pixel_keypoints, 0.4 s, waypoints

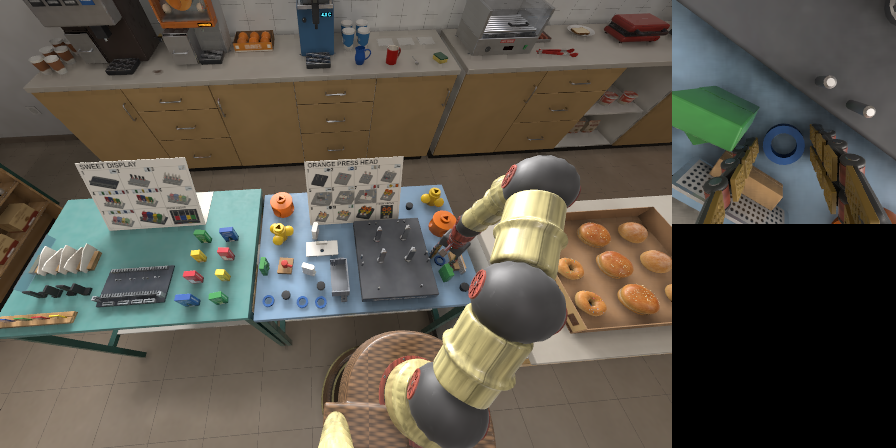R 451 150 1101, 0 53 85, -67 -63 40, 59. Base. Camera 1032, 0 -53 -85

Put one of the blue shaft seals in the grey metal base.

R614532501609557505598544496
